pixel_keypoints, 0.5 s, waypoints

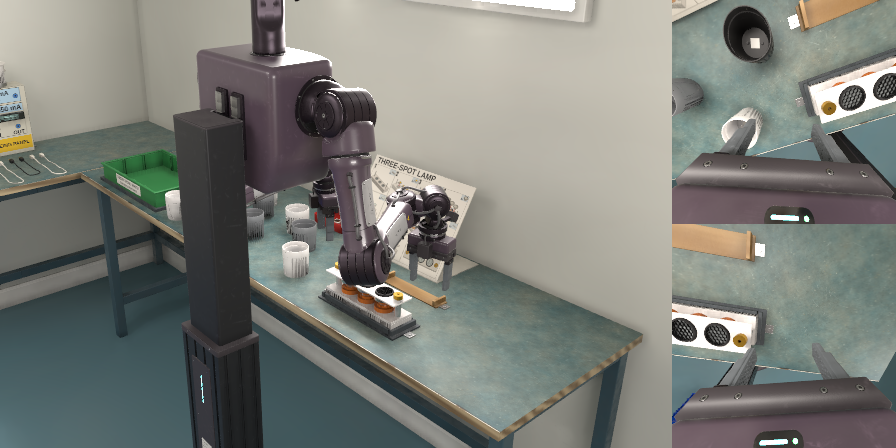R 232 139 1813, 0 92 39, 81 23 -53, 80. L -30 18 2092, 0 92 39, 28 38 -88, 80. Base. Camera 1018, 0 -92 -40

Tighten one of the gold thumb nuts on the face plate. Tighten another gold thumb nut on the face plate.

done
